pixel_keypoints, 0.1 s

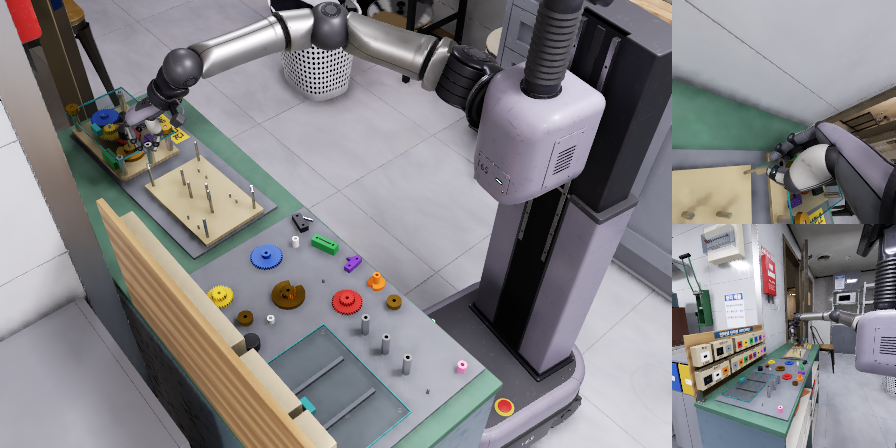R -371 -153 1386, 1 68 73, -100 -1 2, 5, tips 13 29 104, 20 44 105, 5 48 105, -9 36 47. Base. Camera 1054, 0 -68 -74

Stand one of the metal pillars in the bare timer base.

R295309508312381508303381508t500509497i499498499m499494497r500500500 B500500500
